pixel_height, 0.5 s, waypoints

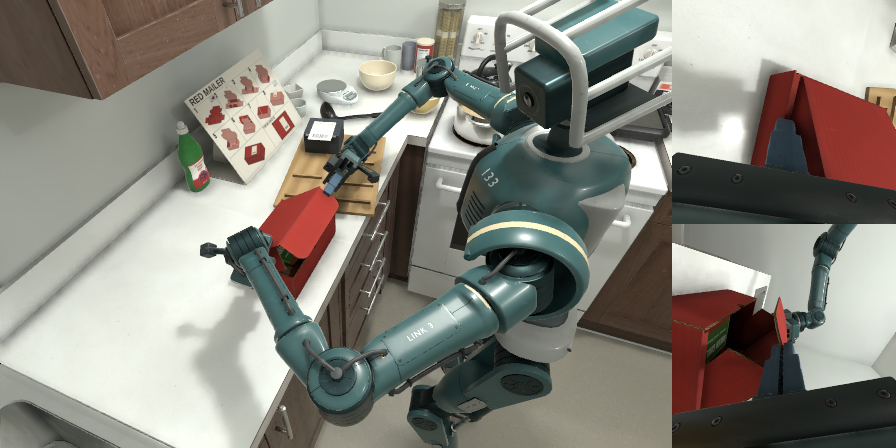R -40 636 789, -38 0 -93, 48 -86 -19, 2. L -203 700 604, -14 85 50, 34 -44 83, 0. Base. Camera 788, -2 69 73, 100 3 0

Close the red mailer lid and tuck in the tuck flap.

R328187161486500465522 L256272069497500499500 B500500500
